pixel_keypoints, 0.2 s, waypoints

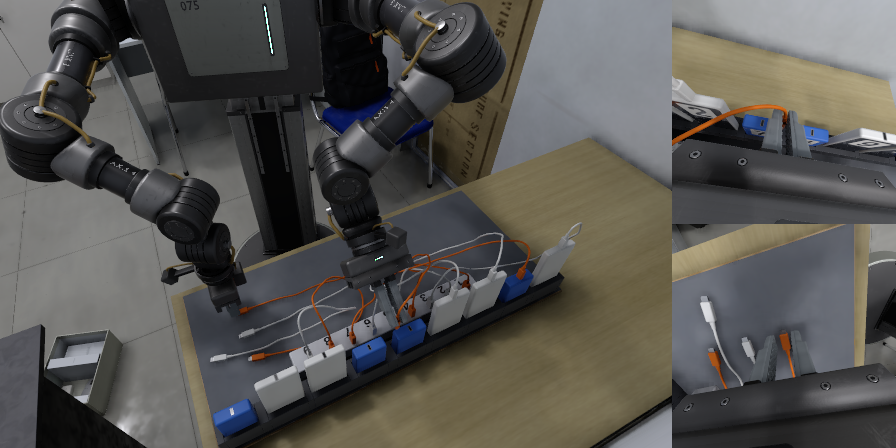R -217 172 854, 5 67 74, -39 -67 63, 20. L 103 158 689, 35 94 -1, -91 34 -25, 7. Base. Camera 1529, -5 -67 -74

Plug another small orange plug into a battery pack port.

R381571500399632500394609500 L534539500554641501564634499 B500500500
